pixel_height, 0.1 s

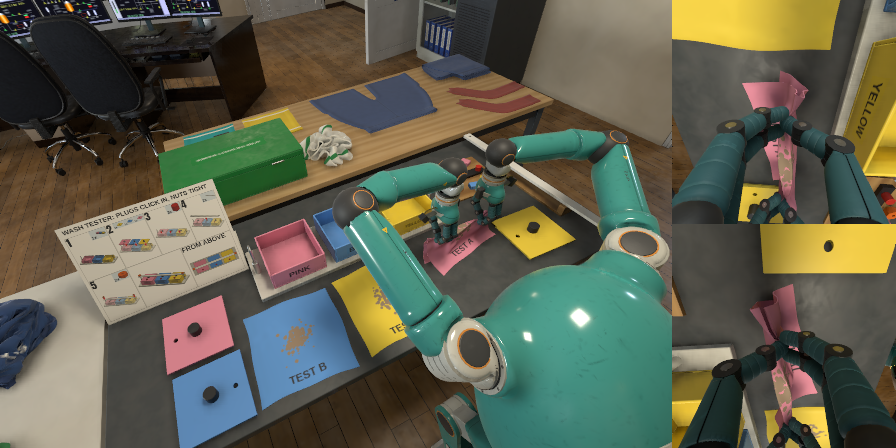R 379 762 735, 1 100 -1, 42 -1 -91, 0, tips 0 -4 142, 12 4 144, -12 5 144. L 238 761 669, 0 100 -1, -42 1 91, 0, tips 0 5 143, 12 -3 144, -12 -6 145. Base. Camera 850, -6 71 70, 100 9 0

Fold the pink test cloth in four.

R478218076500500500500t500526481i500479487m500478487 L436237077500500500500t500471479i500521487m500524486
